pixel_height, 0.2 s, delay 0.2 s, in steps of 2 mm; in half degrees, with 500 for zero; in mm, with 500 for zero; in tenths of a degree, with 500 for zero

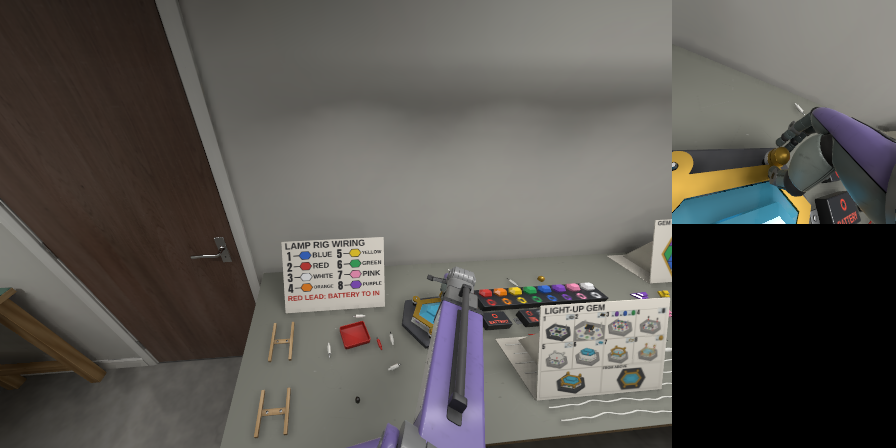R 446 765 595, 0 100 -2, 47 2 88, 29, tips 15 25 122, 24 70 123, 6 69 123, -8 31 77, -18 32 67. Base. Camera 1703, 0 57 82, 100 0 0

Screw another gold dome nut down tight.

R443292470501398502501t500499500i500500500m500500500r500500501l500501503 B500500500
